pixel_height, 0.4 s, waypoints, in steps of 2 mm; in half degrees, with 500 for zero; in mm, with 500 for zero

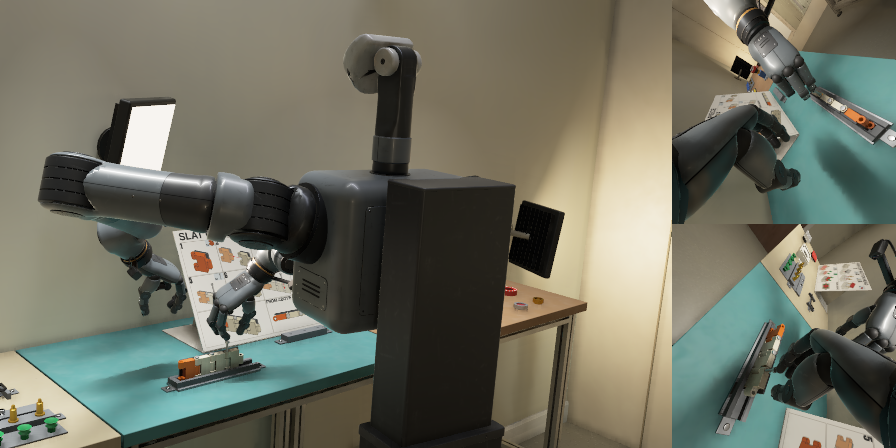R -193 565 1638, -8 94 34, -87 10 -49, 19, tips 17 29 124, 25 62 124, 6 65 124, -13 40 67. L -350 518 1630, -18 94 30, -81 3 -58, 44, tips 17 -16 124, 26 -77 125, 6 -78 125, -13 -41 66. Camera 1504, 1 19 98, 100 -6 0

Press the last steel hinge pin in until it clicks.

R231342456500500499503t500500500i501507502m500500501r500500500 L158306493500500500501t500500500i501500500m500500500r500500500
